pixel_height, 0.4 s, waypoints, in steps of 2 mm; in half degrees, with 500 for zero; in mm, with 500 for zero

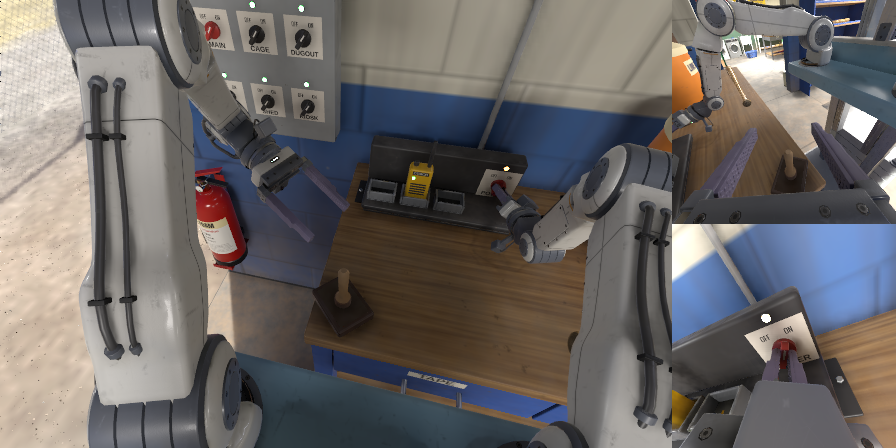R 429 588 635, 7 27 96, 85 49 -20, 11. L -18 409 373, 71 39 -59, -65 0 -76, 79. Camera 1569, 0 75 66, 100 0 0

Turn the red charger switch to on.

R499189490503499512489 L324217580
